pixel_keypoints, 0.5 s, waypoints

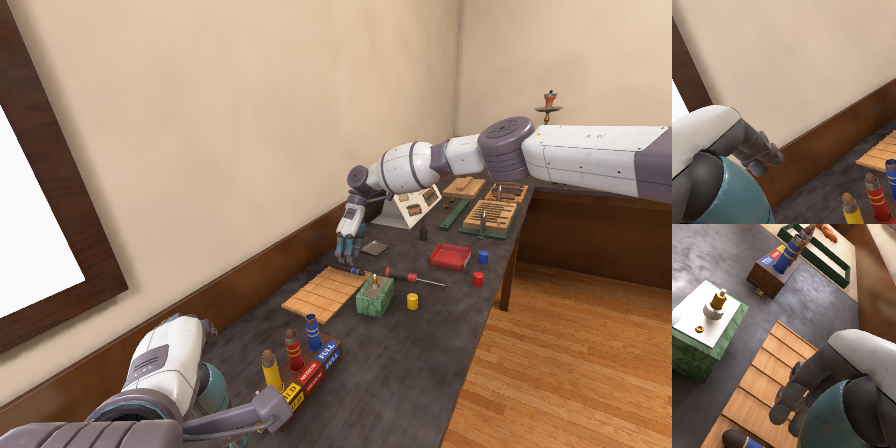R 54 105 1048, 5 90 43, -57 38 -73, 25, tips 21 35 153, 34 80 154, 9 81 155. L -149 200 402, 10 62 78, 52 63 -57, 119, tips 22 14 152, 30 -130 154, 6 -130 154. Base. Camera 592, -10 -91 -40

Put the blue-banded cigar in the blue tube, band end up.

R520515503524559502517568502t500500500m500500500 L335690499 B500500500
